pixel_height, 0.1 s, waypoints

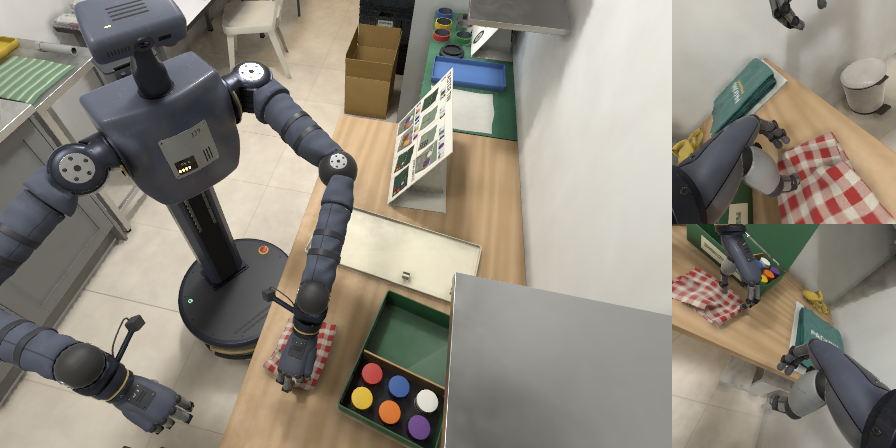R -335 867 167, 0 100 0, 92 0 -39, 36, tips 15 21 125, 24 72 126, 6 72 125, -10 40 66, -21 38 59. L -101 947 266, 0 100 0, 36 0 93, 47, tips 15 -16 125, 24 -78 125, 6 -78 125, -10 -40 66, -21 -39 60. Base. Camera 1002, 0 81 59, 100 0 0

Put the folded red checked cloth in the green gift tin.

R175406134499500501499t499500500i501501501r500500500l500501499 L293370042500498500502t500501500i500499500m500499500r500500500l500500500 B500500500
